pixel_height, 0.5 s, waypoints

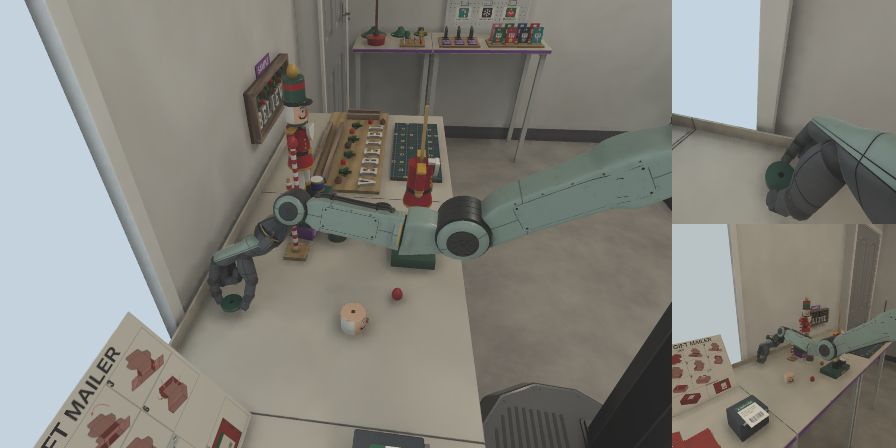R -258 698 645, -13 90 -40, -95 0 31, 27, tips 20 23 149, 19 85 150, 8 54 76, -13 50 68. Base. Camera 739, -2 61 80, 100 3 0

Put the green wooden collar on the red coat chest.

R227286081500500500484t501517497i502484497m500500499r500502499 B500500500
